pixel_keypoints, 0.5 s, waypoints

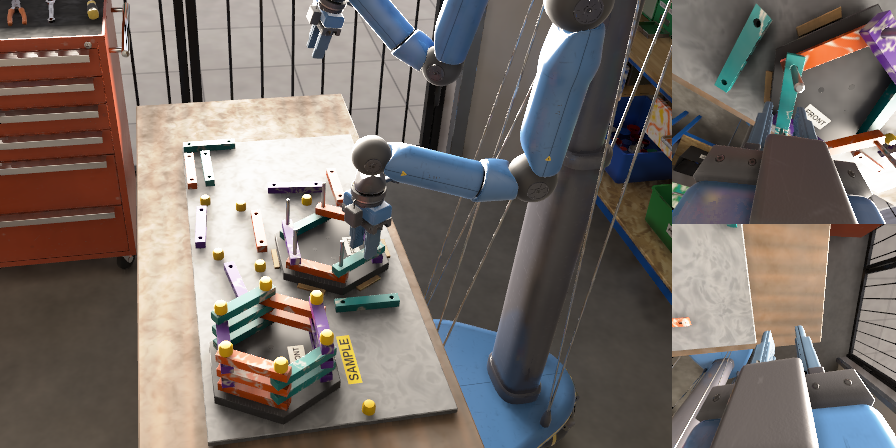R -51 -441 2017, -30 67 67, -33 -74 59, 32. L 57 46 1640, -4 78 62, -64 -50 59, 32. Base. Camera 2020, 4 -78 -62

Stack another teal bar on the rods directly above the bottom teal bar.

R493177500 L537488470528548474539571468 B500500500
